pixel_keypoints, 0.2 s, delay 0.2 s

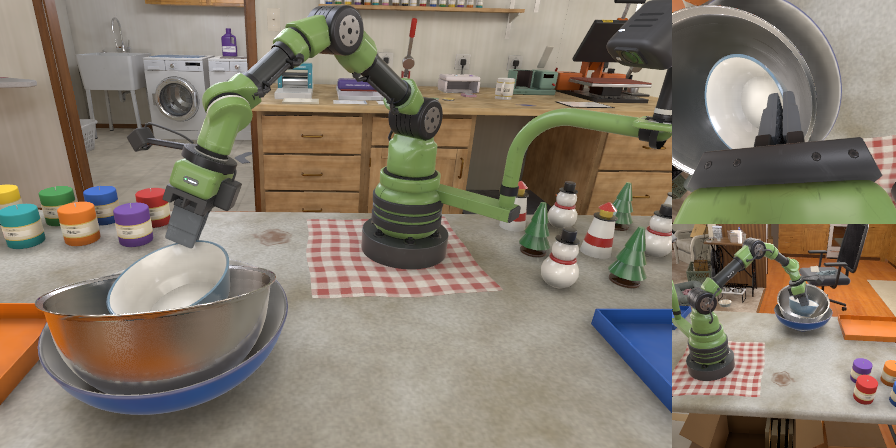R -206 13 600, -39 89 25, 4 -25 97, 4. Camera 426, 2 -91 -40

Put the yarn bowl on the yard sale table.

R375357505345483507350479500
